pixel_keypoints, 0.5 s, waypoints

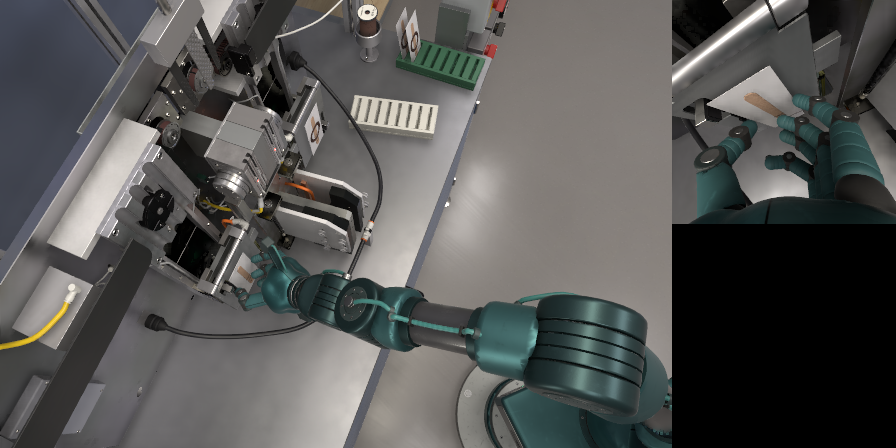R -151 108 965, -62 -6 79, 67 -56 49, 25, tips 0 -43 144, 35 18 147, 12 0 140, -12 1 142, -35 -16 120. Camera 1035, -10 -34 -94

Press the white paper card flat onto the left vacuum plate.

R475606476421614465457568491t500494500i500529499m500547507r500545505l500562527
